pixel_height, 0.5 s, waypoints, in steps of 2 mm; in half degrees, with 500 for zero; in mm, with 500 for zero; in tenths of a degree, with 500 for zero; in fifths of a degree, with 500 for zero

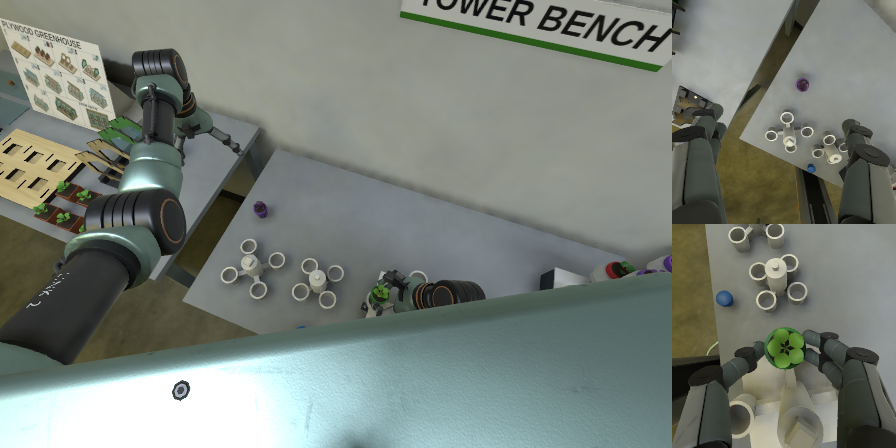R 112 724 169, -44 87 24, 48 0 88, 39, tips 0 -28 145, 12 28 147, -12 28 147. L -325 590 498, 0 100 0, 99 0 15, 126, tips 0 75 145, 12 -74 147, -12 -74 147. Base. Head -9 63. Camera 1621, 0 89 45, 100 0 0

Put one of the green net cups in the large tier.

R380295444500500500485t500508498i500494499m500492499 L209154515500500500500 B500500500
